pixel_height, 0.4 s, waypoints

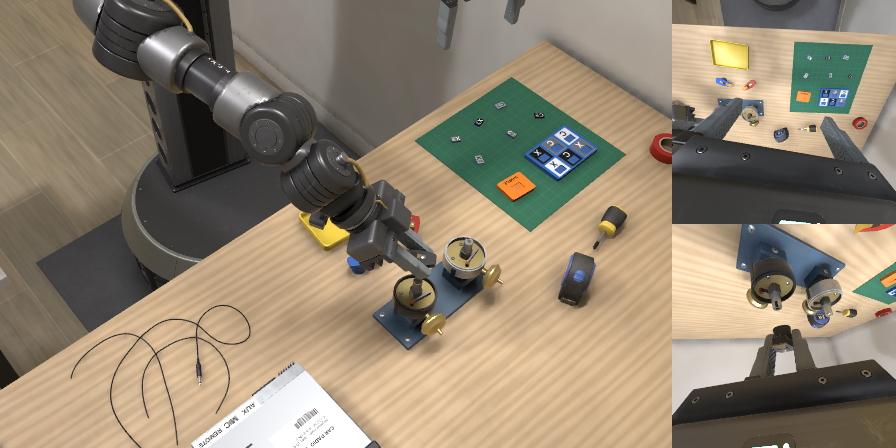R 143 847 587, 71 70 -13, 19 -1 98, 23. L 222 658 866, 0 100 0, 86 0 51, 110. Camera 1001, 2 79 61, 100 -3 0

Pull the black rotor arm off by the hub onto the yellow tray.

R371193144499500500477 L478025343
